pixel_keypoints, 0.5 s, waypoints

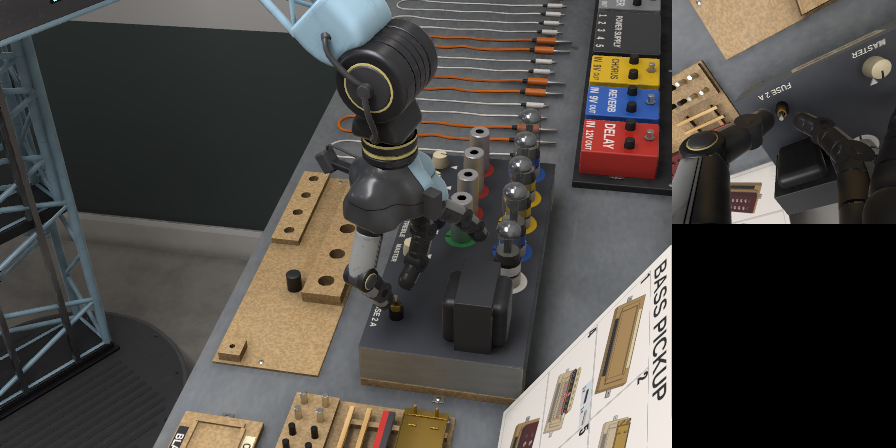R 69 68 1194, 6 80 59, 67 -47 57, 19, tips 0 -23 176, 30 119 162, 0 20 178, -30 123 157. Camera 867, -7 -80 -59

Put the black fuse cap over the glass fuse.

R494414545491553539511520546t500496500i500502497m500505500r500501500
